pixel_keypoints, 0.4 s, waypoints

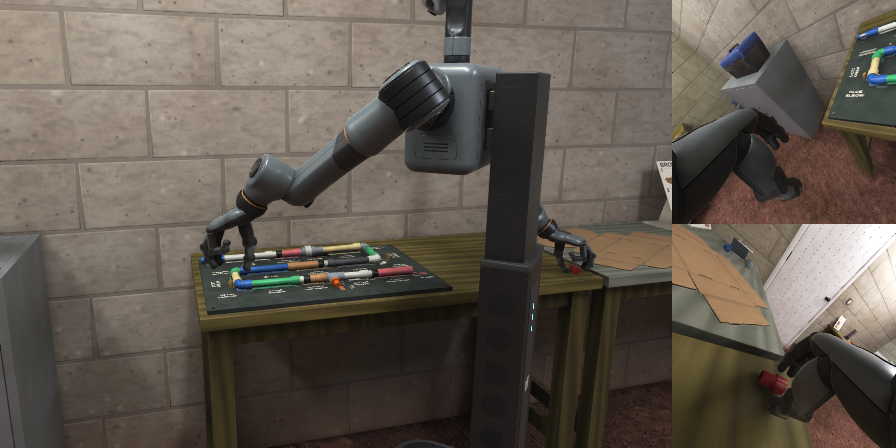R 727 130 1730, 23 96 17, 95 -19 -26, 40, tips 17 18 123, 26 73 124, 6 76 124, -13 40 67. L -223 82 1217, -1 98 22, 94 8 -33, 56, tips 16 -11 123, 27 -83 124, 6 -83 124, -13 -40 67. Base. Camera 543, 0 -97 -23

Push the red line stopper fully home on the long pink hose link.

R730510501731567499741565503t501520496i499491498m500489497r500500498 L394474500412558499379553501t500500500i500500500m500500500r500500500
